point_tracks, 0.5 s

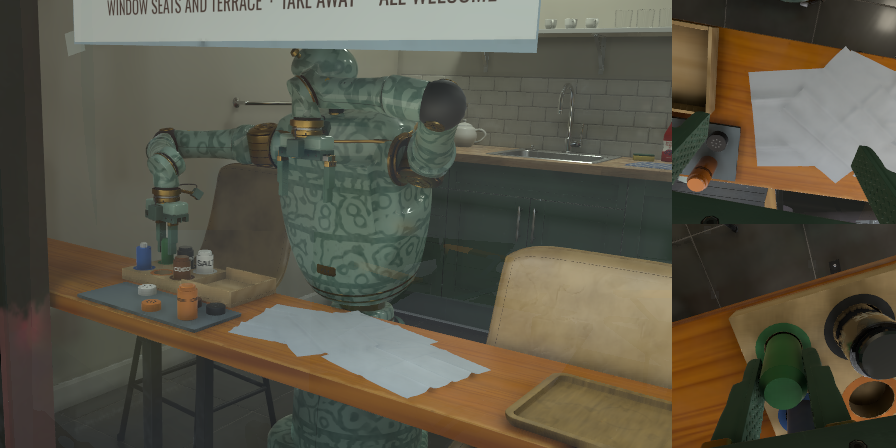R -422 61 1791, -4 98 19, 79 15 -60, 29. L -64 -64 1491, -4 98 19, 79 14 -60, 110. Base. Camera 474, 4 -98 -19
0: (165.7, 199.9, 1.768)
1: (159.7, 245.7, 1.805)
2: (172.4, 249.0, 1.776)
10: (305.7, 134.1, 1.469)
11: (328.6, 195.9, 1.453)
12: (280.8, 188.5, 1.530)
base: (0.000, 0.000, 0.000)

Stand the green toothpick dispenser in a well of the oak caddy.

0: (165.8, 206.4, 1.771)
1: (163.5, 253.0, 1.800)
2: (168.7, 254.4, 1.788)
10: (305.7, 134.1, 1.469)
11: (328.6, 195.9, 1.453)
12: (280.9, 188.5, 1.530)
